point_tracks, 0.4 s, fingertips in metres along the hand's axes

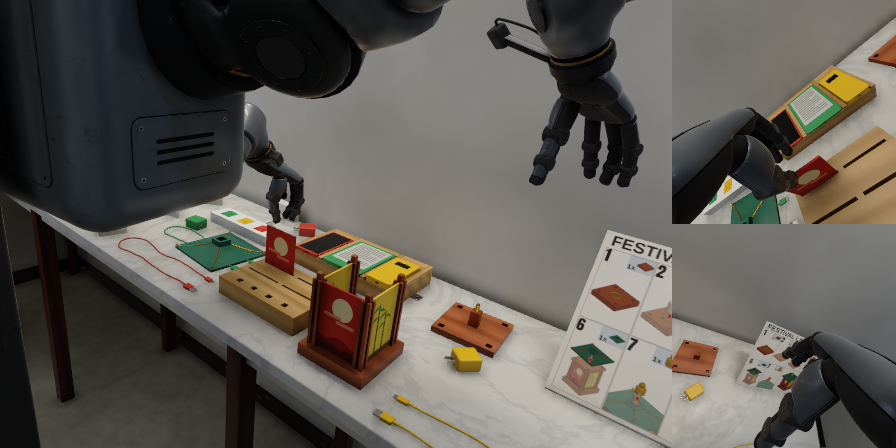R 300 -65 609, -10 93 36, 88 -9 46, 96, tips 17 -13 122, 29 106 123, 6 107 125, -18 107 121. L -112 -20 1021, -10 93 36, -63 22 -74, 21, tips 16 -28 124, 25 -65 125, 6 -66 125, -13 -40 66. Base. Camera 537, 10 -93 -36
0: (597.6, 74.6, 0.566)
1: (538.5, 174.1, 0.582)
2: (597.9, 170.6, 0.636)
3 thumb: (0.017, -0.013, 0.122)
4 index: (0.029, 0.106, 0.123)
5 middle: (0.006, 0.107, 0.125)
6 ring: (-0.018, 0.107, 0.121)
10: (286.4, 159.1, 0.978)
11: (275.7, 215.7, 1.006)
12: (289.3, 211.8, 1.037)
13 thumb: (0.016, -0.028, 0.124)
14 index: (0.025, -0.065, 0.125)
15 middle: (0.006, -0.066, 0.125)
16 ring: (-0.013, -0.040, 0.066)
base: (0.000, 0.000, 0.000)

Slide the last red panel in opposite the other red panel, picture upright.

0: (597.6, 74.7, 0.566)
1: (538.5, 174.1, 0.582)
2: (597.9, 170.6, 0.636)
10: (285.0, 176.2, 0.990)
11: (274.5, 231.6, 1.019)
12: (287.9, 227.3, 1.049)
13 thumb: (0.017, -0.028, 0.124)
